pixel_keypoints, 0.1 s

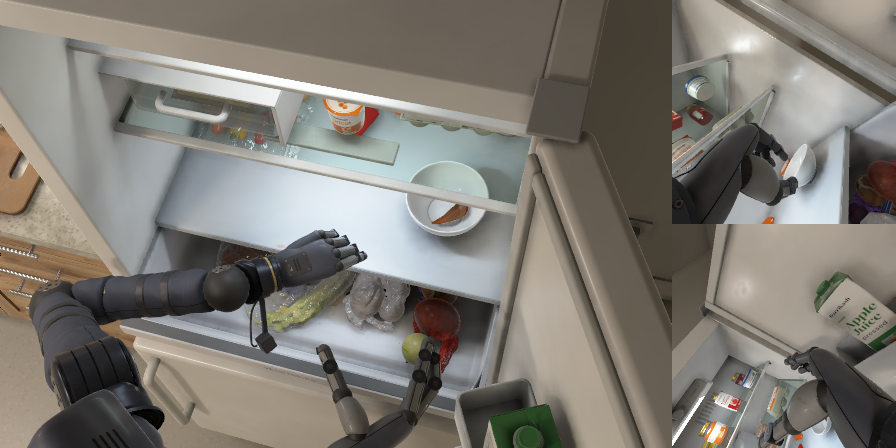R 47 145 1026, -6 -92 38, 100 -5 4, 96, tips 15 -12 123, 21 106 124, 4 106 125, -13 107 122, -28 104 102. L 26 62 1516, 60 -8 80, -73 36 58, 15, tips 15 -26 125, 15 -68 126, 6 -44 74, -10 -40 66, -21 -39 59. Camera 2444, -9 -47 -88

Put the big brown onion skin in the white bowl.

done
